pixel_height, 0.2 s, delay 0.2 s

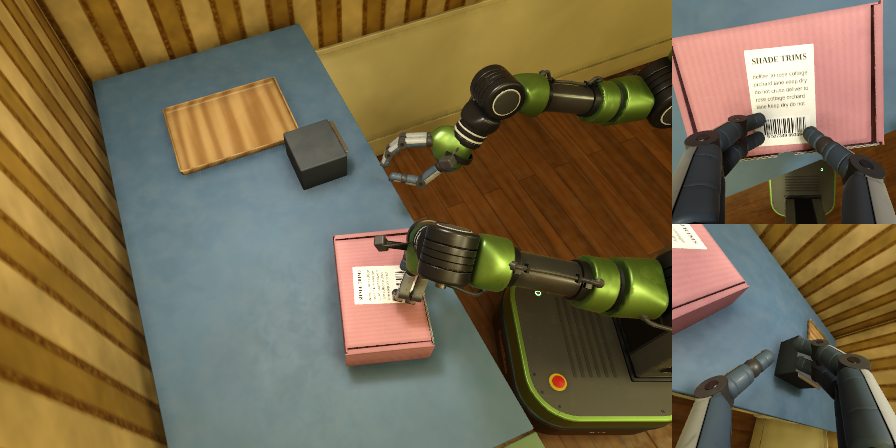R 87 772 594, -90 43 -4, -40 -79 46, 21, tips 0 -20 145, 12 18 146, -12 18 147. L 100 826 380, -20 98 -2, 14 5 99, 41, tips 0 30 146, 12 -28 147, -12 -29 147. Base. Camera 921, -3 86 52, 100 3 0

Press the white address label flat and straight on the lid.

R391166150500500500521t500490500i500511500m500511500 L411295150500500500516t500508500i500492500m500491500 B500500500
